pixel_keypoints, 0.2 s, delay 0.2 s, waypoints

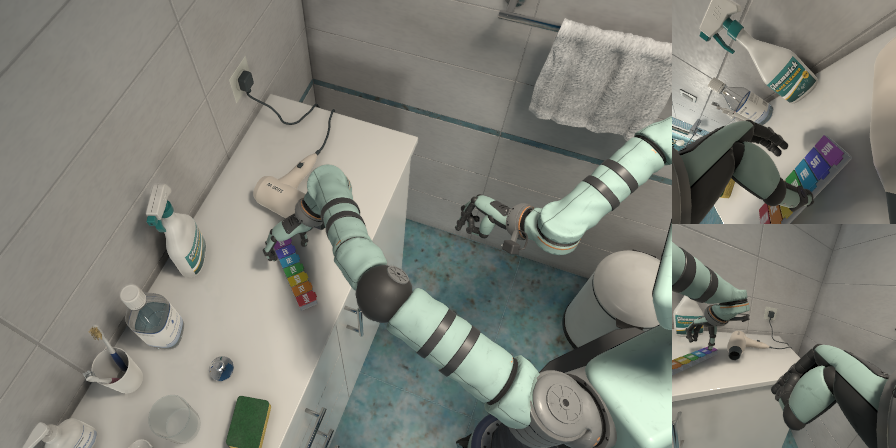R 243 5 1153, -52 47 72, -38 -88 30, 0, tips 18 37 68, 15 40 104, 5 37 63. L -104 53 1277, 2 58 81, 92 -32 21, 58, tips 13 -4 105, 18 -74 106, 3 -74 105. Camera 1195, -6 -49 -87

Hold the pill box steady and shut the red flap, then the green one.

R667457500t501502501i500501500m500500500 L458482444478526447446544447t499500500i500500500m500499500
